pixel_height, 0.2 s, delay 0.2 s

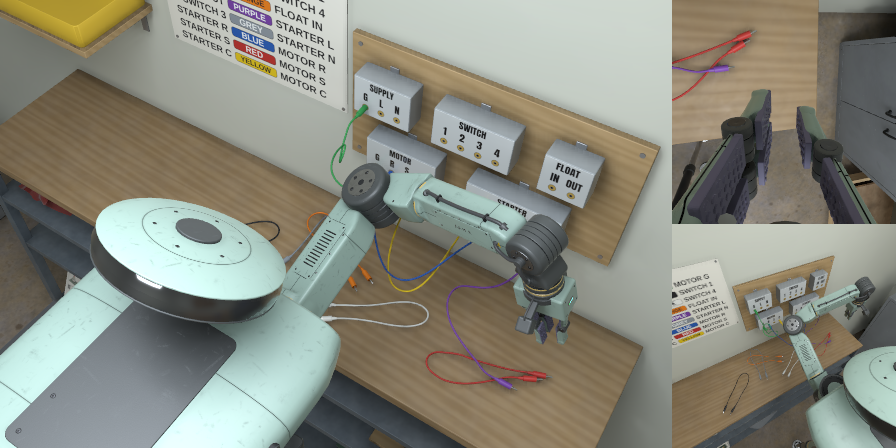R 355 1123 686, 29 96 -2, 78 -25 -57, 19. Base. Camera 1410, -1 77 64, 100 1 0

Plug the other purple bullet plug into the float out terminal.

R539336243512549506523 B500500500
